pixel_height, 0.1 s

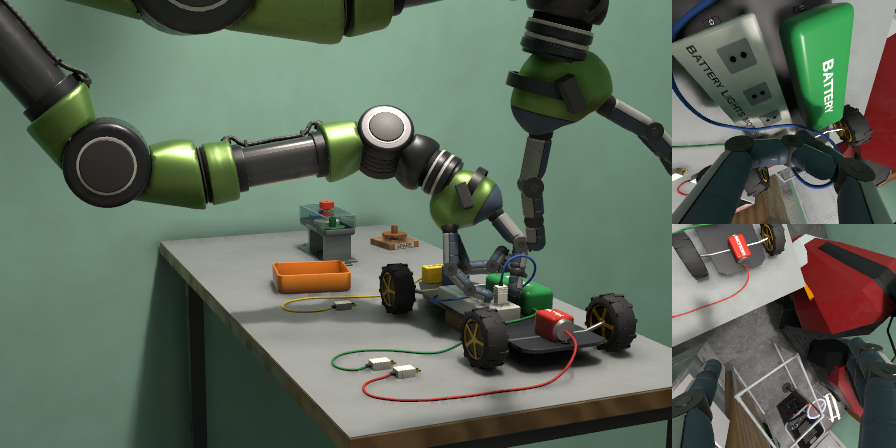R 251 141 864, 44 89 12, 89 -45 3, 126, tips 0 -75 146, 12 74 147, -12 74 147. L 199 294 1122, 32 88 -35, 94 -35 -1, 0, tips 0 19 148, 12 22 98, -12 -16 145. Camera 359, 0 19 98, 100 0 0

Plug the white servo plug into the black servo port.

R605199218 L497287065500500500510t500506499i500499500m500488499
